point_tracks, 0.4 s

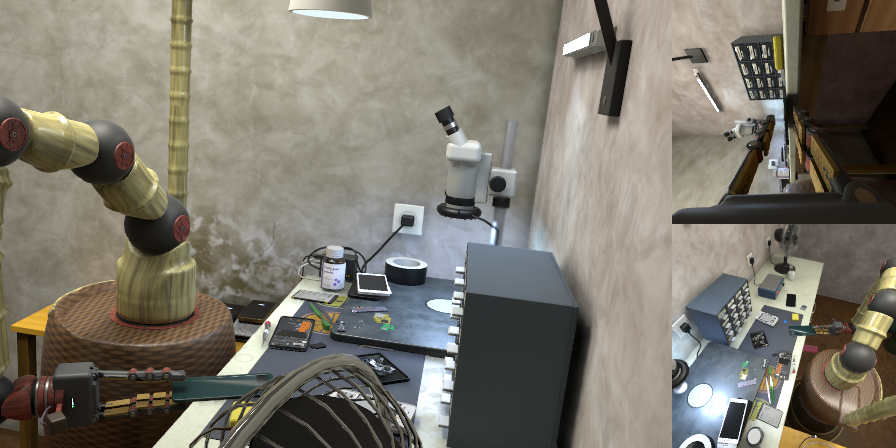R -268 270 1076, 97 -1 23, -4 97 23, 30. Camera 519, 8 -97 -22
0: (94.3, 392.5, 1.049)
1: (171.4, 373.6, 1.070)
2: (171.8, 401.5, 1.082)

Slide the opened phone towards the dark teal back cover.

0: (78.2, 391.3, 1.041)
1: (156.7, 374.1, 1.065)
2: (156.2, 402.2, 1.076)
